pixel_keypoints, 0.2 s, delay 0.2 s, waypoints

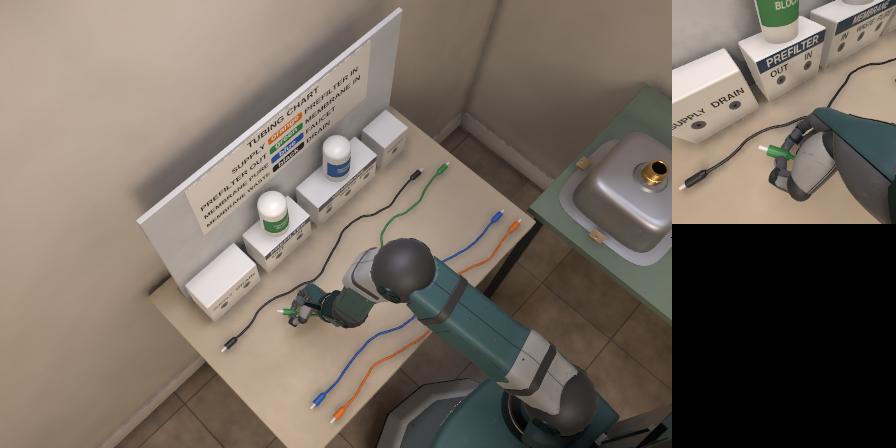R -105 212 1512, -65 56 51, 9 -61 79, 3, tips 18 33 107, 18 58 108, 6 45 62. Camera 2287, 1 -42 -91

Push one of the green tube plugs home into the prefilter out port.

R498577509461613511464608508t500507496i502492496m500499501
